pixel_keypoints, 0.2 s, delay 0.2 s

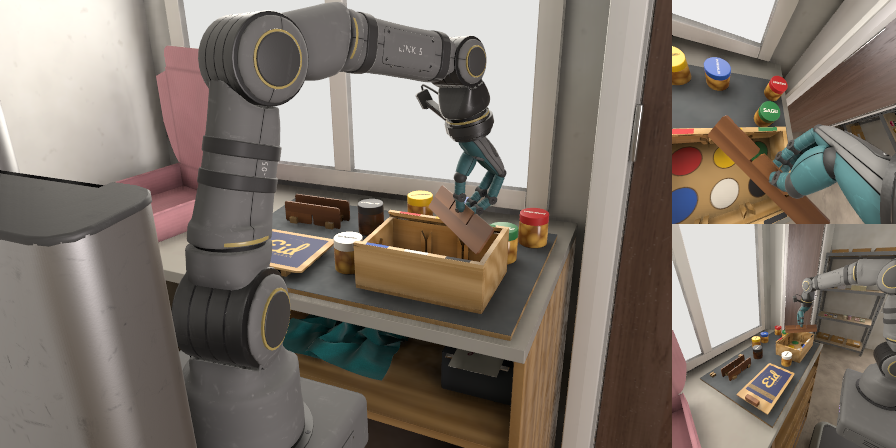R 191 -25 930, -32 89 31, 92 22 32, 0, tips 12 32 104, 20 44 105, 5 44 104. Base. Camera 500, -6 -92 -40

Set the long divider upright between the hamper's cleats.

R630351509610471508620469512t500509497i499496498m500497498
